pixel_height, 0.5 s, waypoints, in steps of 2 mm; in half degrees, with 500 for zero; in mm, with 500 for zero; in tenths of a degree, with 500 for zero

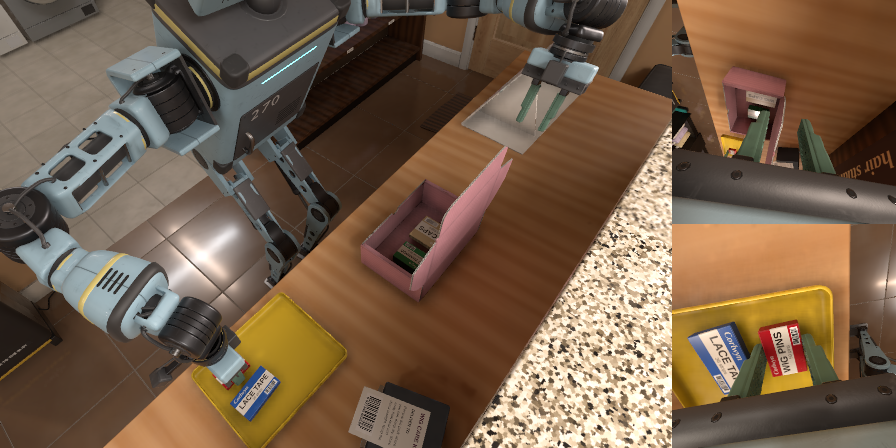R -258 770 233, 0 100 -1, -77 0 64, 42. L 351 542 636, -29 91 -30, 75 2 -66, 34. Base. Camera 1590, -6 80 59, 100 7 0

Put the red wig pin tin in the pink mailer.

R224364424500500500495 L532119524 B500500500
